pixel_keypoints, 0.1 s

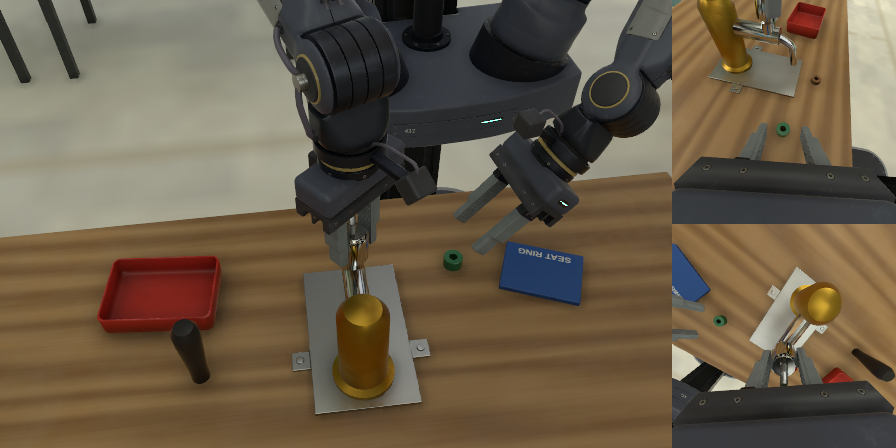R 19 20 693, 4 68 73, -69 54 -47, 35. L 175 6 801, -65 64 41, -27 -70 66, 47. Camera 658, -4 -68 -73

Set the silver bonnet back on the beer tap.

R513404502538501507494554497 L710409500
